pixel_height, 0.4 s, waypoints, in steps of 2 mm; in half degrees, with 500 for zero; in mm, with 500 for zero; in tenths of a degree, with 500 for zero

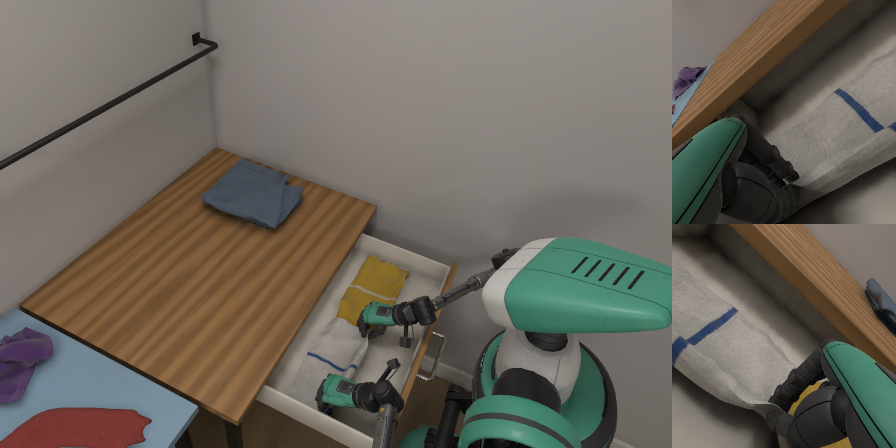R 193 1187 826, -17 98 9, -93 -19 33, 0, tips 16 33 124, 21 48 125, 8 48 126, -12 47 122, -28 49 109. L 90 1192 622, -20 97 10, 87 23 -44, 0, tips 14 -34 124, 21 -49 125, 2 -49 126, -13 -47 121, -28 -49 109. Base. Camera 1952, 6 67 74, 100 -9 0

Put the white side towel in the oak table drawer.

R371338375500500499499t503534484i498480490m497489494r500500500l500501500 L337403373499500499500t506465484i498520490m504512494r500500500l500499500
